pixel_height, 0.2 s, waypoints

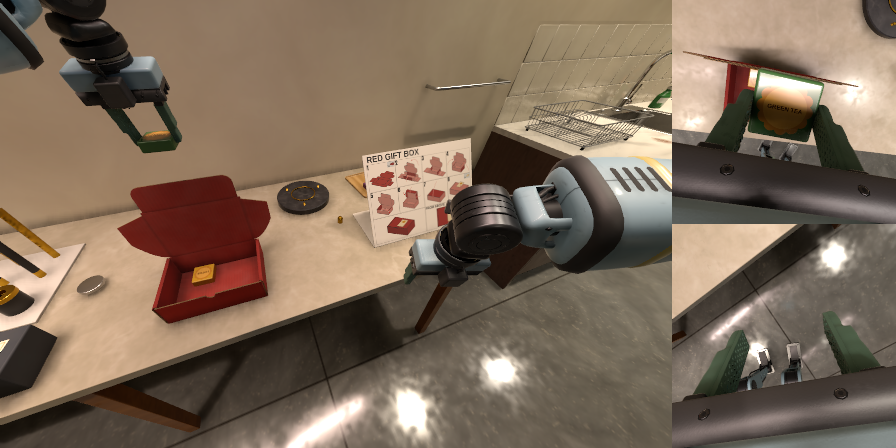R 189 391 269, 0 97 24, 100 0 0, 70. L -341 162 430, -7 97 24, 96 0 29, 55. Base. Head 0 42. Camera 569, 0 67 74, 100 0 0

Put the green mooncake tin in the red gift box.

R427277177 L177158364500500500493
